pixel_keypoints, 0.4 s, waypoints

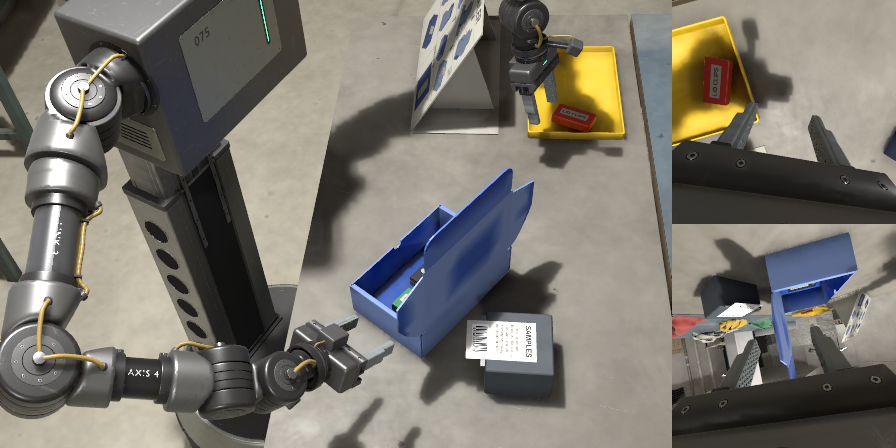R 50 174 1288, 66 -21 72, -72 -47 52, 65. L 413 -233 1657, 32 74 59, -58 65 -49, 65. Base. Camera 1259, -11 -66 -75

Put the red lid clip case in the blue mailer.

R479703500 L721230561721320559738285558
